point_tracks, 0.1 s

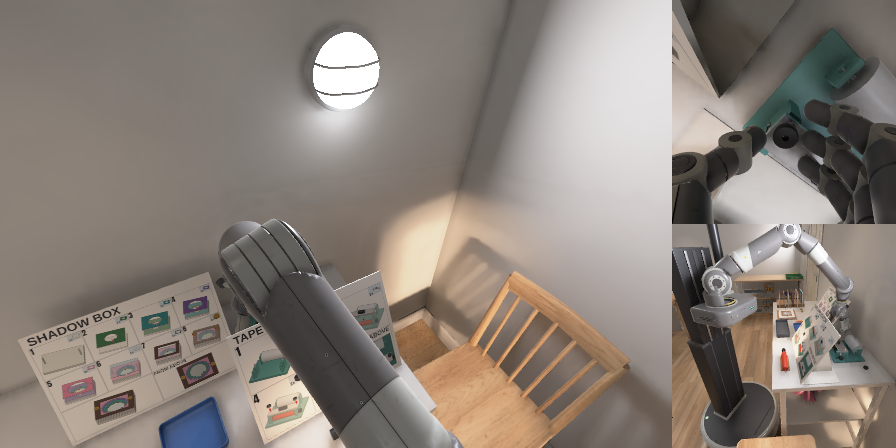R -229 286 961, 0 77 63, 38 -59 72, 33, tips 0 -29 176, 30 27 178, 0 27 178, -30 26 178. Base. Camera 937, 0 -77 -64
0: (250.2, 294.9, 0.885)
1: (251.7, 328.3, 0.942)
2: (261.7, 313.9, 0.980)
3: (0.000, -0.029, 0.176)
4: (0.030, 0.027, 0.178)
5: (0.000, 0.027, 0.178)
6: (-0.030, 0.026, 0.178)
base: (0.000, 0.000, 0.000)

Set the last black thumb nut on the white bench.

0: (250.0, 294.9, 0.885)
1: (248.5, 325.9, 0.948)
2: (264.8, 316.1, 0.974)
3: (0.000, -0.029, 0.175)
4: (0.030, 0.026, 0.178)
5: (0.000, 0.027, 0.179)
